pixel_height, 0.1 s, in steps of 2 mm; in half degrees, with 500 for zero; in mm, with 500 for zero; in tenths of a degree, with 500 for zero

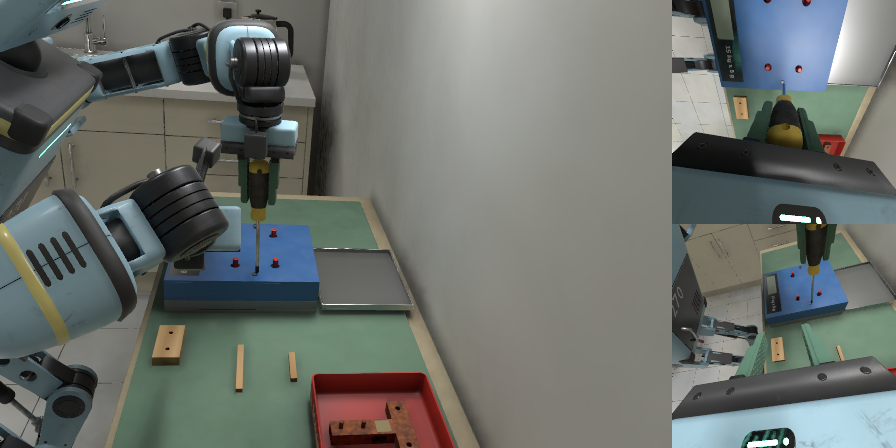R -147 353 648, -11 57 82, 99 -2 14, 48. L -90 363 832, 2 100 0, 100 -2 -4, 33. Base. Camera 1393, 4 43 90, 100 -9 0

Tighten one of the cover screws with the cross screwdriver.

R197239520 L258194515500443501467 B500500500
